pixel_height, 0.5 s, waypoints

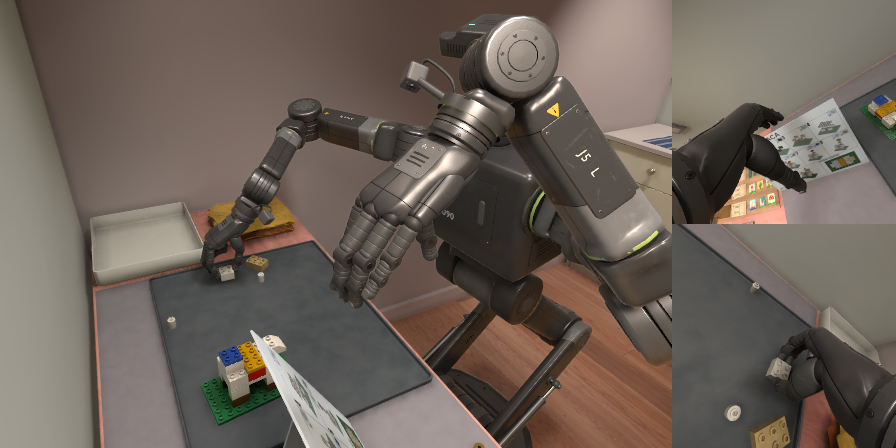R -252 622 886, 0 100 0, -91 0 -42, 26, tips 15 26 124, 23 67 125, 6 67 125, -9 40 60, -21 40 54. L 61 260 382, 0 100 0, 84 0 54, 96, tips 15 12 123, 21 -106 124, 4 -106 125, -13 -107 122, -28 -104 102. Base. Camera 656, 1 48 88, 100 -2 0

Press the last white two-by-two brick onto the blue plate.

R223263102500500500486t502525491i498486496m500488495r499501497l500502497 L387265397500500500500 B500500500
